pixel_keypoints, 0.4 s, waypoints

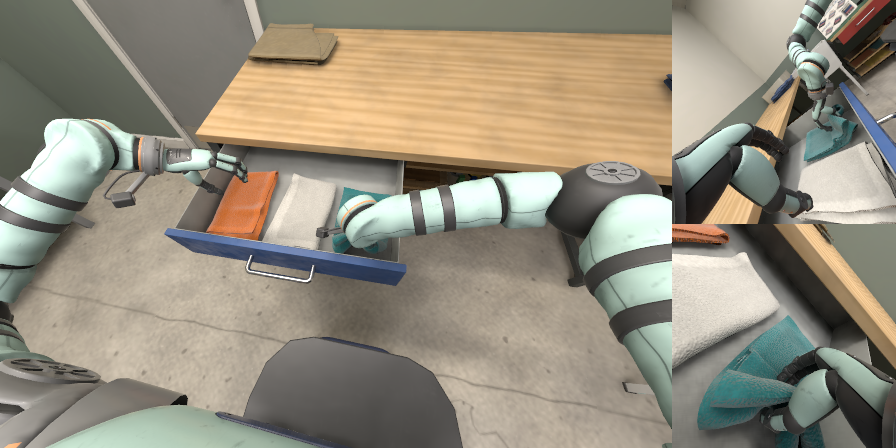R 57 26 582, 2 61 79, 20 -78 60, 37, tips 13 15 104, 18 64 105, 3 64 105. L -222 -84 469, 37 37 85, -89 41 21, 53, tips 13 -6 105, 18 -72 105, 4 -72 105. Base. Head 12 46. Camera 1229, -5 -48 -87

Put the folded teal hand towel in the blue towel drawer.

R524463507519528495522496511t500493500i500507500m500506500 L338382502379451503410426500t500500500i500500500m500500500 B500500500
